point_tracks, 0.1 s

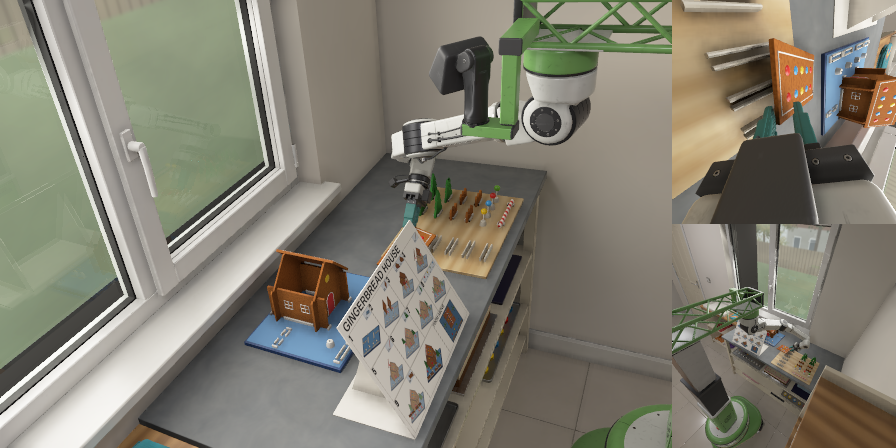R 223 5 1852, -22 96 -15, -38 -23 -89, 27. Base. Camera 1052, -11 -85 -52
0: (416.4, 186.8, 1.870)
1: (410.7, 226.3, 1.873)
2: (406.4, 222.8, 1.831)
base: (0.000, 0.000, 0.000)

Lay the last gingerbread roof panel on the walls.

0: (415.2, 182.9, 1.856)
1: (409.5, 222.7, 1.858)
2: (405.2, 219.1, 1.816)
